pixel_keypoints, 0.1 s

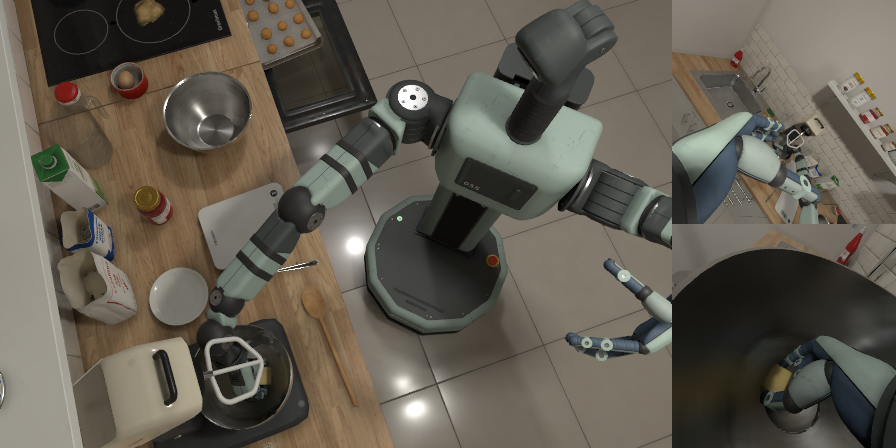R -152 330 1206, 36 12 92, 1 99 -13, 25, tips 11 12 104, 12 61 105, 5 38 53, -8 37 46. L 308 96 668, -90 -39 21, 37 -92 -14, 81, tips 13 10 103, 18 -89 104, 3 -89 105, -11 -90 102. Camera 2235, 0 -32 -95

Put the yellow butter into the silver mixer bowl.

R400739499429709500429745499t501499500i500502500m500500501r500500500 L855683500773560500737673500
